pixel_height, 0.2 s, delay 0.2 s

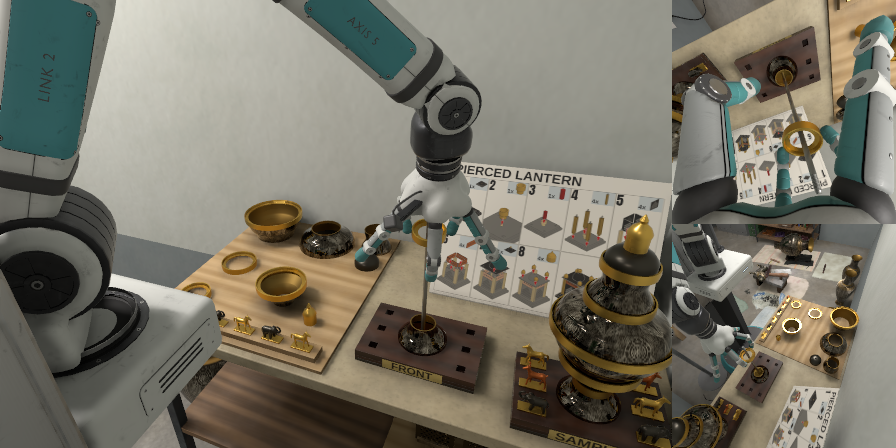R 131 381 606, 2 97 22, 14 -22 96, 98, tips 0 -55 147, 106 -34 135, 36 46 147, -35 46 147, -101 -33 139. Base. Camera 641, -2 48 88, 100 5 0

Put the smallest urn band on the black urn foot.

R426296160500500500497t500500500i499500500m498499500r502500500l495498496 B500500500
